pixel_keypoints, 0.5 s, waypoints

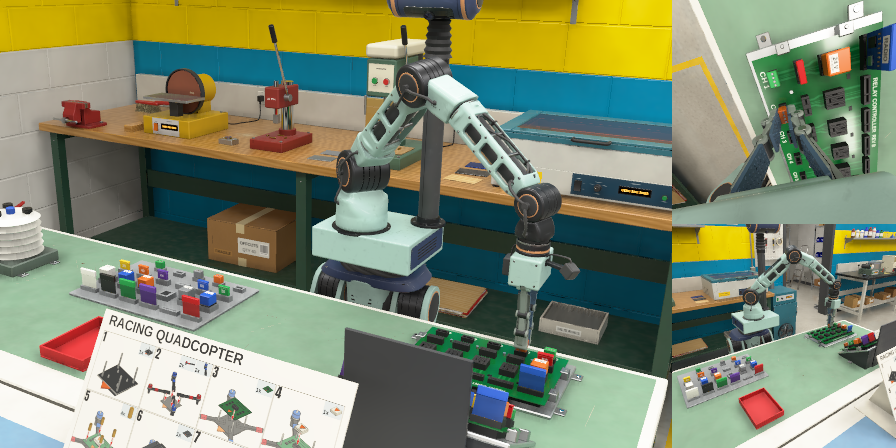R 372 224 1492, -2 95 33, -49 28 -83, 13. Base. Camera 744, 2 -95 -32

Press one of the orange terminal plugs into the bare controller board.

R691595503686673500682679507 B500500500
